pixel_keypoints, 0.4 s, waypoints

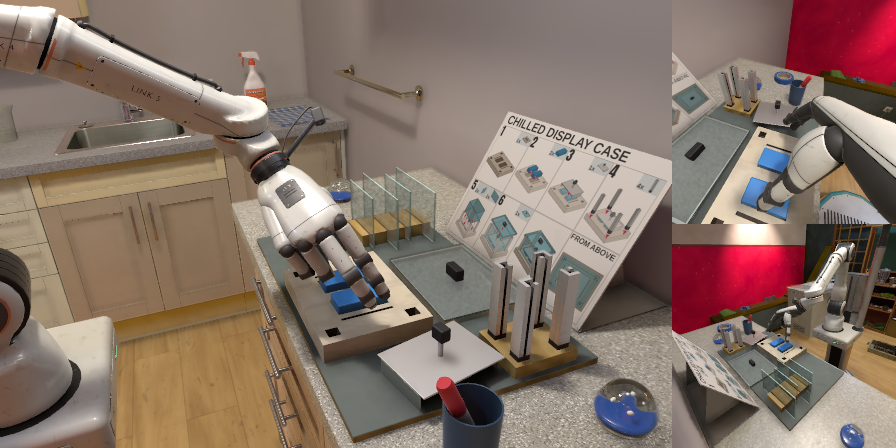R 30 70 819, 48 73 50, 31 39 -87, 136, tips 21 -16 175, 33 149 177, 9 147 178, -14 57 93, -30 55 84. Base. Camera 1430, -6 -91 -42

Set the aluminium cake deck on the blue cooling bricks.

R488475484505539471542587499t500519501i500482501m500484500r500500500l500500500 B500500500
